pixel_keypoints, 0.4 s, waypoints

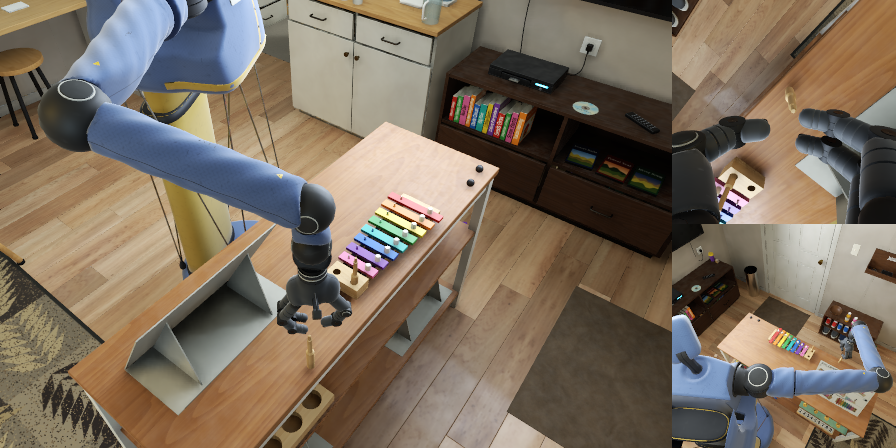R -49 228 1158, -1 71 70, -100 5 -6, 28, tips 0 -26 159, 15 24 161, -15 24 160. Base. Camera 1131, 1 -72 -70

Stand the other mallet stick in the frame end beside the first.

R473613499487660499463664497t500499500i500500500m500500500 B500500500
